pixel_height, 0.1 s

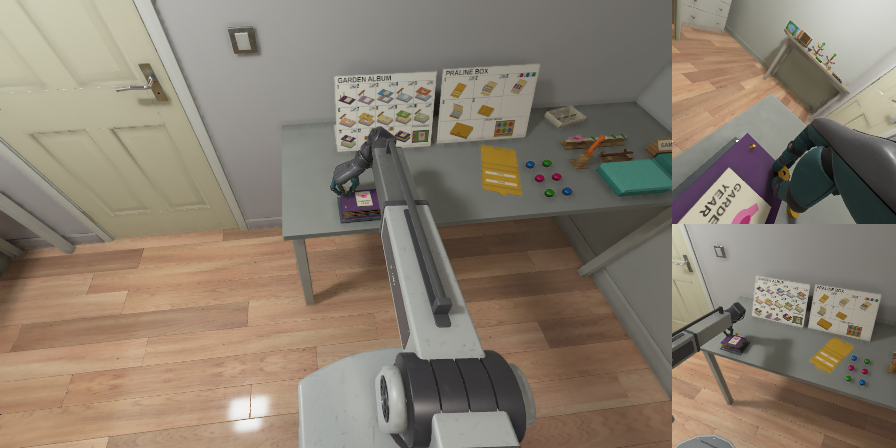R 31 804 692, 0 100 0, -98 0 -18, 10, tips 12 33 121, 22 50 120, 6 66 123, -8 28 65, -17 31 56. Base. Camera 864, 0 82 57, 100 0 0

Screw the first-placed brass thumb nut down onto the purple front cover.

R344192060500496499513t502493499i501513503m500507499r500501504l500500504 B500500500
